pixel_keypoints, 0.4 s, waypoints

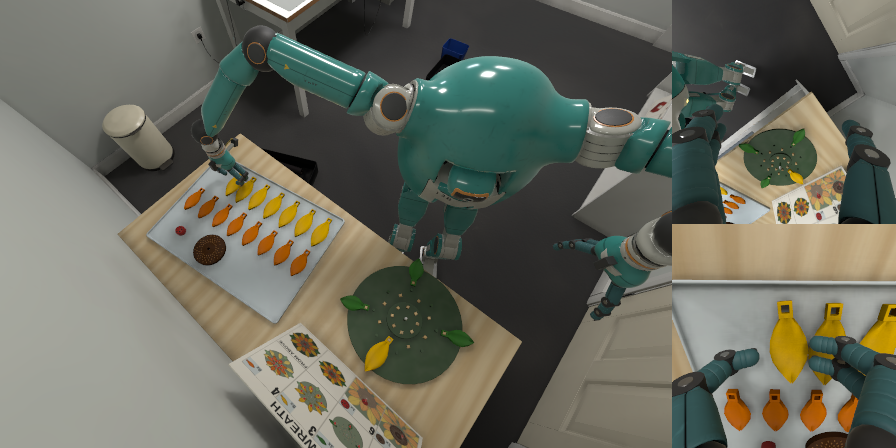R -363 -163 1094, 4 42 90, 88 42 -24, 49, tips 0 -34 131, 12 33 132, -12 33 131. L 507 112 642, 6 42 90, 13 89 -43, 126, tips 0 75 145, 12 -74 147, -12 -74 147. Base. Camera 1711, -5 -43 -90

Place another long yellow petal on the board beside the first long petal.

R385400518389425517407437516t500500500i500500500m500500500 L787551500 B500500500
